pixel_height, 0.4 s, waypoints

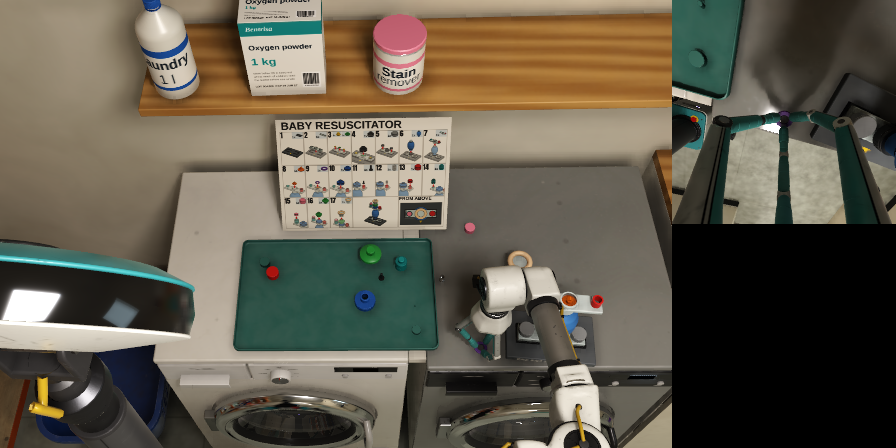R 271 1535 641, 0 100 0, 97 0 -23, 16, tips 0 -13 198, 13 8 199, -13 7 199. Base. Camera 1564, -3 84 54, 100 4 0

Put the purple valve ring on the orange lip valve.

R492316183500500500485t500512496i486491494m517490493 B500500500
